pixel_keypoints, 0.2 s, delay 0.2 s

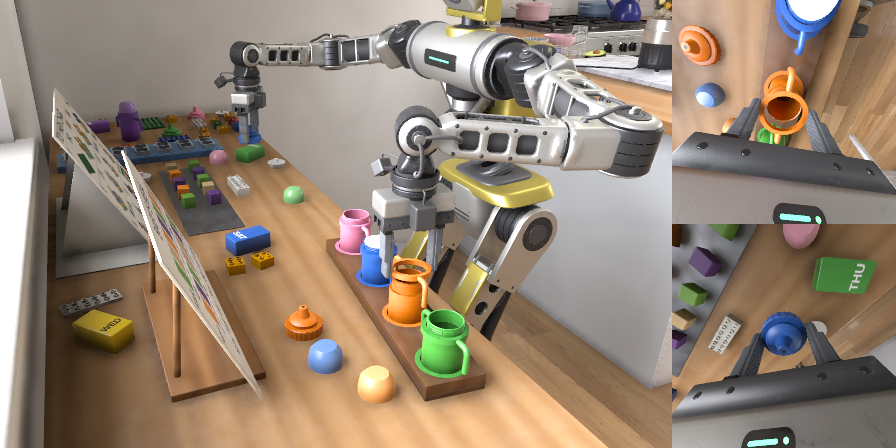R -229 -236 1577, 0 91 41, 24 -40 88, 59. L 112 63 901, 0 91 41, 96 -12 27, 63. Base. Camera 543, 1 -91 -42

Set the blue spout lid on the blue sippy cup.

R411299500409371502419360498 L576451501593555501550566503
